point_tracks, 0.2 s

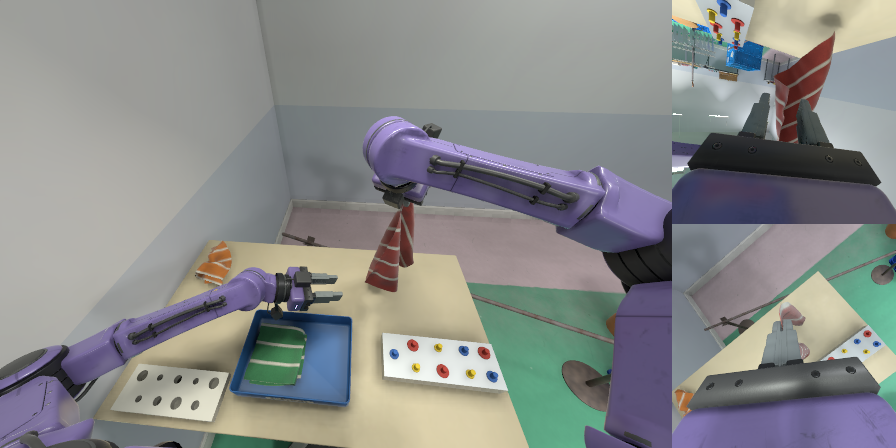R 156 -57 502, 35 22 91, 82 39 -41, 2. L -5 166 584, 90 11 42, -25 -67 70, 39. Base. Head 3 44. Camera 1536, 0 -72 -70
0: (399.6, 175.9, 0.393)
1: (399.8, 196.0, 0.507)
2: (409.0, 199.4, 0.498)
10: (287.7, 287.1, 0.533)
11: (330.6, 277.2, 0.605)
12: (336.1, 296.9, 0.563)
base: (0.000, 0.000, 0.000)
head: (0.053, 0.769)

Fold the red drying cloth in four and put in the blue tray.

0: (404.2, 176.5, 0.392)
1: (398.5, 195.5, 0.509)
2: (407.3, 197.8, 0.502)
10: (288.7, 286.0, 0.536)
11: (331.8, 276.5, 0.605)
12: (337.0, 296.3, 0.563)
base: (0.000, 0.000, -0.001)
